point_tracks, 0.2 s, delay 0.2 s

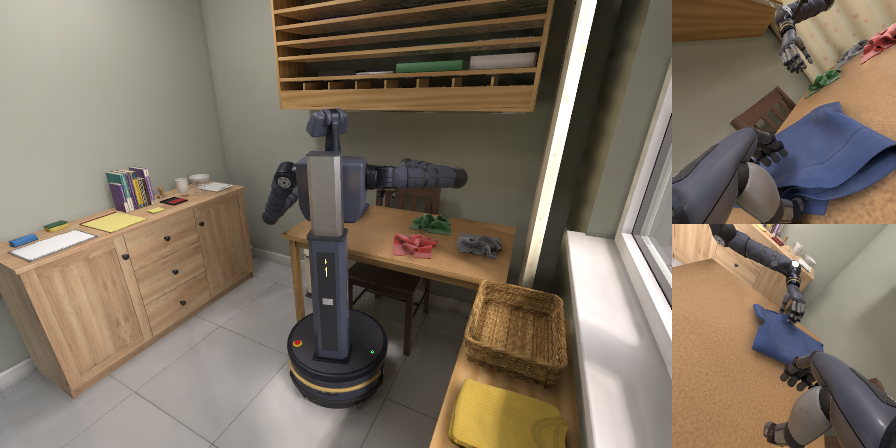R 280 -142 1883, 3 92 39, -81 -20 55, 57, tips 15 10 125, 21 83 126, 4 83 125, -12 83 122, -27 85 109. L -31 -98 2089, 52 78 34, -85 49 18, 58, tips 15 -10 124, 21 -83 125, 4 -83 125, -12 -84 121, -27 -86 109. Base. Camera 788, -3 -92 -39
0: (386.1, 176.3, 1.836)
1: (391.8, 198.5, 1.862)
2: (379.3, 196.3, 1.904)
3: (0.015, 0.010, 0.125)
4: (0.021, 0.083, 0.126)
5: (0.004, 0.083, 0.125)
6: (-0.012, 0.083, 0.122)
7: (-0.027, 0.085, 0.109)
10: (319.5, 191.1, 2.049)
11: (324.6, 210.2, 2.096)
12: (335.3, 203.9, 2.082)
13: (0.015, -0.010, 0.124)
14: (0.021, -0.083, 0.125)
15: (0.004, -0.083, 0.125)
16: (-0.012, -0.084, 0.121)
17: (-0.027, -0.086, 0.109)
base: (0.000, 0.000, 0.000)

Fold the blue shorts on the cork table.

10: (320.5, 190.9, 2.048)
11: (325.7, 209.9, 2.095)
12: (336.2, 203.7, 2.082)
13: (0.015, -0.011, 0.124)
17: (-0.028, -0.086, 0.109)
